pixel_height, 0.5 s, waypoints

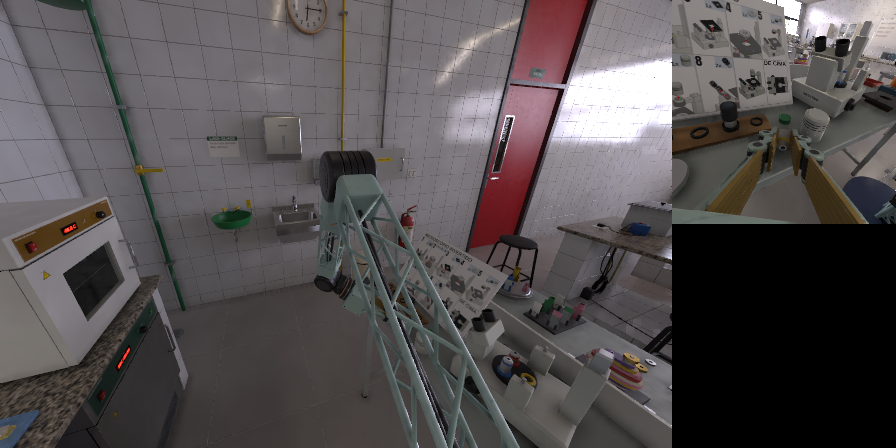R 258 674 672, 86 46 -21, -23 -3 -97, 23. Base. Camera 713, 0 37 93, 100 0 0

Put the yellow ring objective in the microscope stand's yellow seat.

R402313065488515550491 B500500500
